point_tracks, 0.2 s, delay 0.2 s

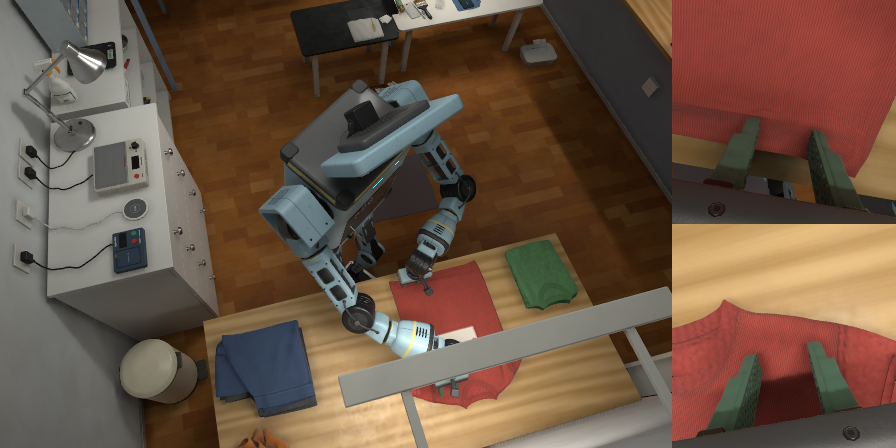R 374 556 1511, 12 76 64, -97 23 -9, 40. L 277 219 1681, 1 44 90, -97 22 -10, 40. Base. Camera 2414, -1 -44 -90
0: (448.6, 369.5, 1.434)
1: (455.5, 387.2, 1.514)
2: (438.6, 391.8, 1.508)
10: (414.3, 270.8, 1.573)
11: (401.7, 283.8, 1.678)
12: (417.3, 280.1, 1.684)
base: (0.000, 0.000, 0.000)

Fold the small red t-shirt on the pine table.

0: (448.8, 369.7, 1.436)
1: (455.5, 387.4, 1.515)
2: (438.6, 392.0, 1.509)
10: (414.4, 270.9, 1.575)
11: (401.8, 283.9, 1.680)
12: (417.3, 280.2, 1.686)
